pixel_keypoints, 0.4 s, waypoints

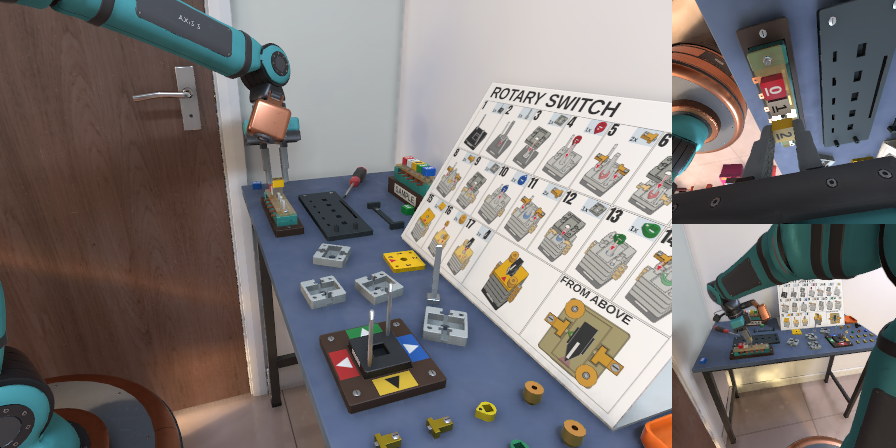R -125 -98 843, 10 99 12, 95 -13 28, 23. Camera 1119, 0 -91 -40

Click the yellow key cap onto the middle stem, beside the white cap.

R434344498434431500449429496
